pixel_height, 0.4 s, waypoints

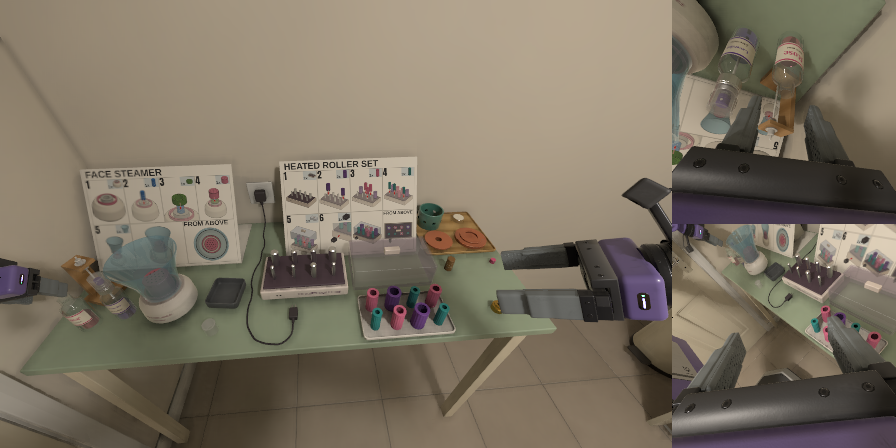R 235 281 224, -77 52 37, 53 20 82, 94. L -608 456 326, -15 87 48, -96 0 -29, 50. Base. Camera 618, 0 64 77, 100 0 0

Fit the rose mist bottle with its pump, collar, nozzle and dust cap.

R510278337 L061294119 B500500500
